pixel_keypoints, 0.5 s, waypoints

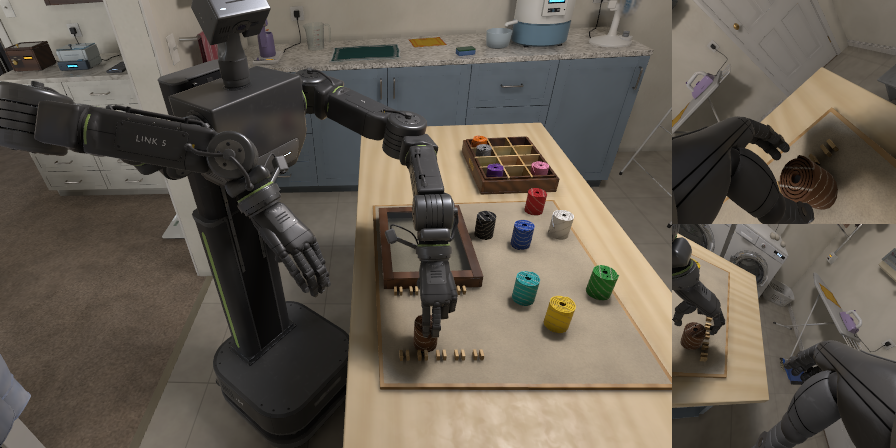R -55 72 682, 7 81 59, 75 35 -56, 81, tips 13 -10 103, 18 89 104, 3 90 105, -11 90 102, -24 88 86. L 174 178 826, 7 81 59, 3 -59 81, 57, tips 13 -5 104, 20 -75 105, 5 -74 106, -8 -34 55, -18 -33 50. Base. Camera 723, -7 -81 -59

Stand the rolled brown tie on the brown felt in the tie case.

R455472500 L594579514588632500592663526t500493500i500509500m500509500l500500499
